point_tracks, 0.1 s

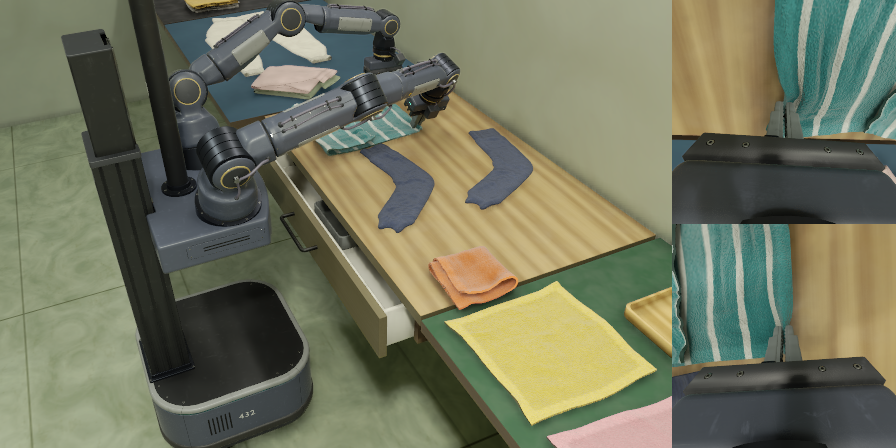R 230 -290 1884, -21 48 85, 91 -23 35, 3. L 142 -403 2046, -2 82 57, -92 21 -33, 3. Base. Camera 1032, -4 -81 -59
0: (428.8, 95.2, 1.781)
1: (411.5, 122.8, 1.880)
2: (418.6, 121.4, 1.888)
10: (382.7, 56.4, 1.978)
11: (377.2, 94.2, 2.042)
12: (383.7, 93.1, 2.050)
base: (0.000, 0.000, 0.000)

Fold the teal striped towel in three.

0: (426.7, 92.9, 1.777)
1: (410.8, 121.4, 1.875)
2: (417.0, 120.0, 1.882)
10: (380.9, 55.9, 1.973)
11: (376.1, 93.6, 2.039)
12: (382.1, 92.6, 2.046)
